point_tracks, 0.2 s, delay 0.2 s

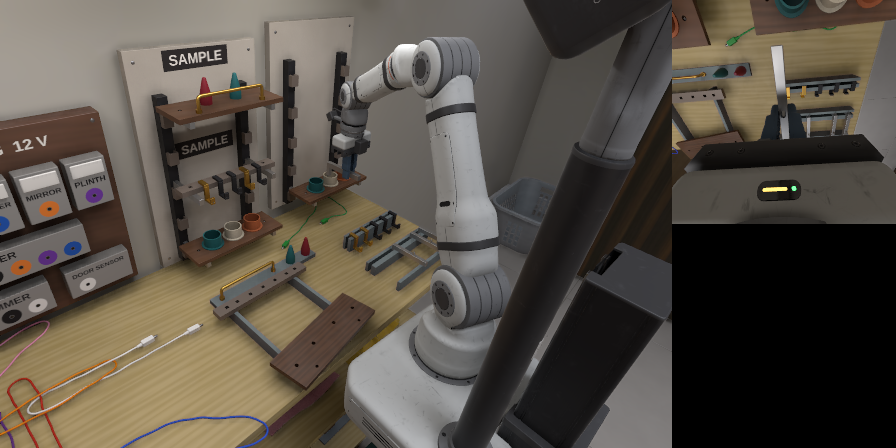R 36 -145 1195, -7 83 55, 69 -36 63, 11. Base. Camera 793, 8 -83 -55
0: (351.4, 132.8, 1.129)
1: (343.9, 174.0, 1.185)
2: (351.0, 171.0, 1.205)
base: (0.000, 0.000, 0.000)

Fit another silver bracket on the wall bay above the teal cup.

0: (328.3, 102.6, 1.132)
1: (323.0, 144.7, 1.193)
2: (327.9, 143.1, 1.205)
base: (0.000, 0.000, -0.001)
